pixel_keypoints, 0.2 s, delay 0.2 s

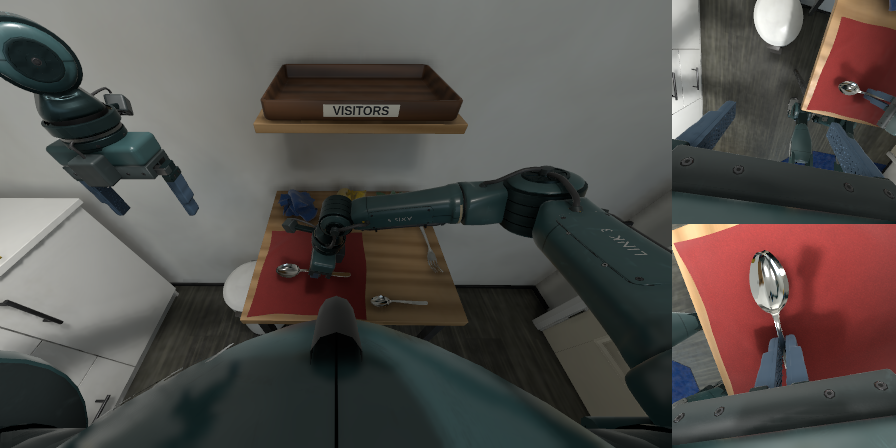R -52 118 563, -26 64 73, 5 -74 67, 7. L -305 -29 378, 0 67 74, 100 0 0, 110. Base. Head 0 48. Camera 535, 0 -67 -74

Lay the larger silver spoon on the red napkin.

R487534525477578524477568515 L265372500 B500500500 E501500
